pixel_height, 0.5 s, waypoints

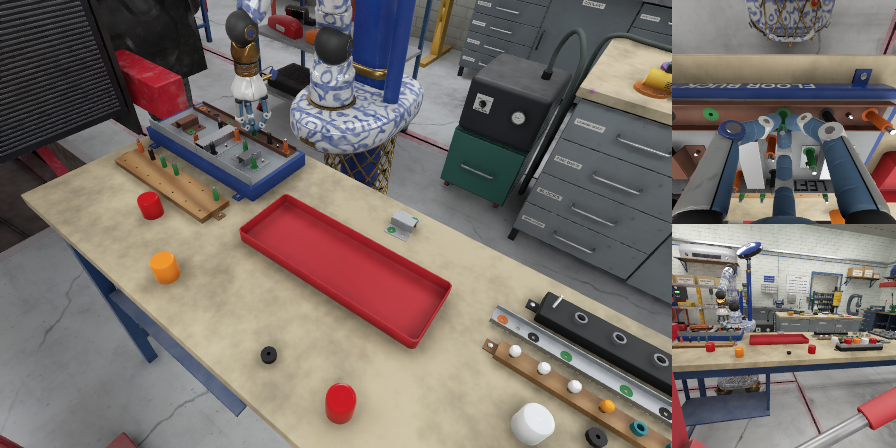R -200 575 936, 0 100 0, 39 0 -92, 6, tips 0 -12 146, 8 5 146, -10 6 146. Base. Camera 611, 3 71 70, 100 -5 0

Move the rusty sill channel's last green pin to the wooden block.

R252118055500500500496t500515491i482489487m519487486 B500500500
